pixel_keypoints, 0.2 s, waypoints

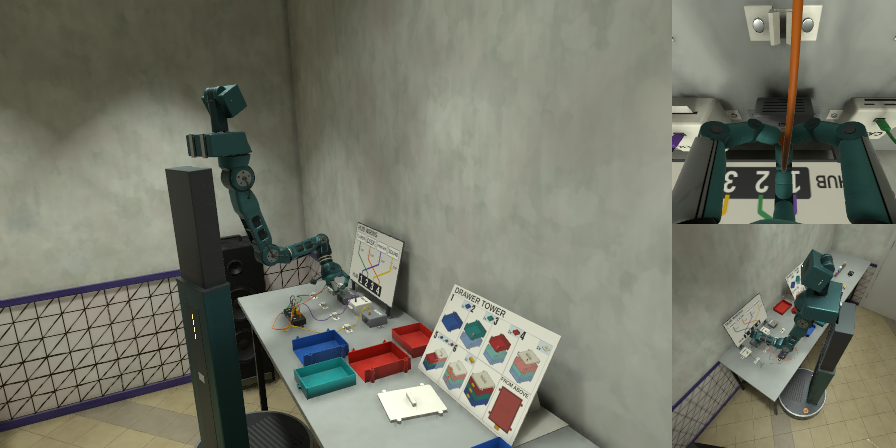R 28 302 2083, 45 82 36, 8 -43 90, 5, tips 0 -13 136, 11 7 136, -6 3 133. Base. Camera 825, -6 -97 -23

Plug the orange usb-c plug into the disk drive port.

R493567500505600503505597497t500506497i494493494m500500500 B500500500
